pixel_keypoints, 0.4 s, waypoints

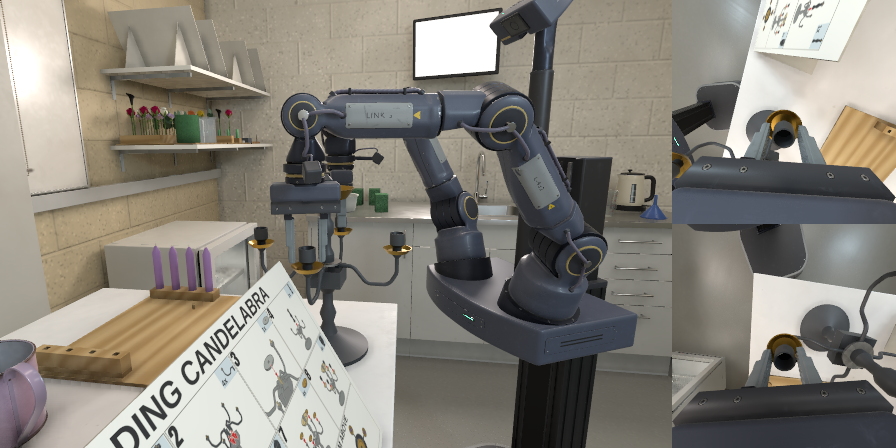R 12 -9 933, 2 98 21, 6 20 -98, 35. L -49 51 662, 1 98 20, -99 3 -10, 39. Base. Camera 1330, -1 -98 -20

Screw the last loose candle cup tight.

R503417501503491493504495508 L468437498458544501481543497 B500501500
